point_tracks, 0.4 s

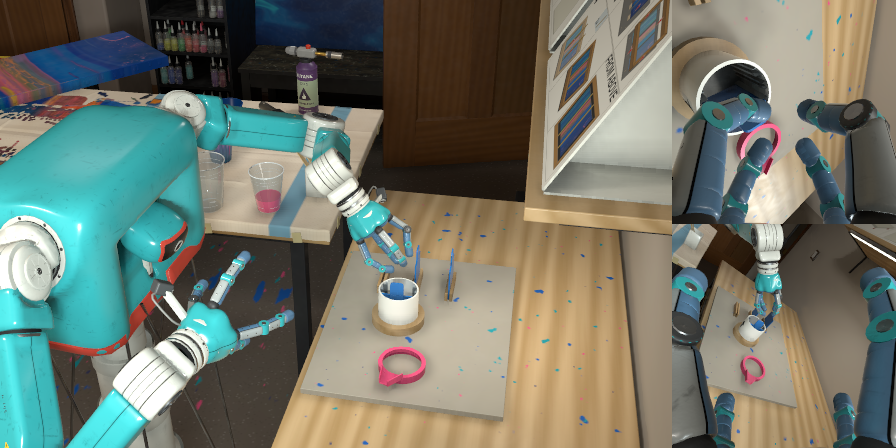R -133 111 1226, 46 -41 79, 89 27 -38, 126, tips 0 -73 123, 72 0 123, 0 72 123, -72 0 123. L 119 68 1611, 61 77 17, 77 -63 10, 31, tips 0 22 123, 22 0 123, 0 -22 123, -22 0 123. Base. Camera 1907, -2 -85 -52
0: (193.4, 343.2, 1.132)
1: (200.9, 284.8, 1.254)
2: (286.3, 315.4, 1.198)
3: (0.000, -0.073, 0.123)
4: (0.072, 0.000, 0.123)
5: (0.000, 0.072, 0.123)
6: (-0.072, 0.000, 0.123)
10: (359.0, 209.7, 1.590)
11: (407.7, 250.0, 1.614)
12: (387.2, 267.3, 1.608)
13: (0.000, 0.022, 0.123)
14: (0.022, 0.000, 0.123)
15: (0.000, -0.022, 0.123)
16: (-0.022, 0.000, 0.123)
base: (0.000, 0.000, 0.000)

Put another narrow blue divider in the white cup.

0: (193.5, 343.1, 1.132)
1: (200.9, 284.8, 1.254)
2: (286.3, 315.3, 1.198)
10: (378.2, 188.5, 1.652)
11: (417.0, 238.4, 1.639)
12: (393.0, 249.9, 1.651)
13: (0.000, 0.023, 0.123)
15: (0.000, -0.023, 0.123)
16: (-0.023, 0.000, 0.123)
